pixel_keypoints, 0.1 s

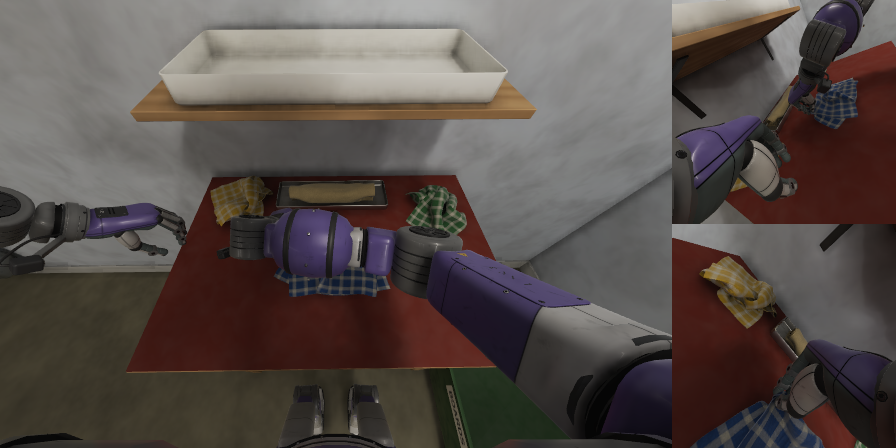R -119 40 610, 27 52 81, -9 -83 56, 0, tips 13 37 124, 22 48 125, 4 50 125, -12 47 122. L -363 46 492, 13 56 82, -73 61 -31, 25, tips 15 -27 124, 21 -66 125, 4 -67 125, -13 -67 122. Base. Head 0 54. Camera 568, 0 -58 -81

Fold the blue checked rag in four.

R433474449456521454456507462t503513496i498492497m500495498r500500500 L300477524339537514355520512t500500500i500500500m500499500r500500500 B500500500 E500500
